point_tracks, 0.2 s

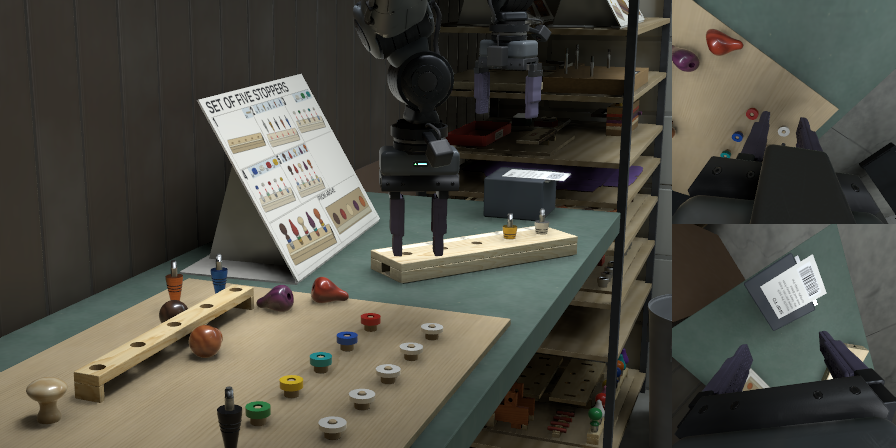R 309 -208 1878, 1 97 23, 75 15 -64, 94. L 103 26 1306, 0 97 24, 100 -1 1, 40. Base. Camera 439, -1 -97 -23
0: (507.7, 40.7, 1.850)
1: (479.0, 105.5, 1.914)
2: (533.0, 110.4, 1.841)
10: (418.0, 149.4, 1.278)
11: (440.4, 243.5, 1.306)
12: (392.8, 243.8, 1.306)
base: (0.000, 0.000, 0.000)

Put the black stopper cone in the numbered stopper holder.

0: (507.7, 40.9, 1.850)
1: (479.1, 105.7, 1.914)
2: (533.1, 110.6, 1.841)
10: (401.7, 155.6, 1.233)
11: (425.0, 252.9, 1.261)
12: (375.8, 253.2, 1.260)
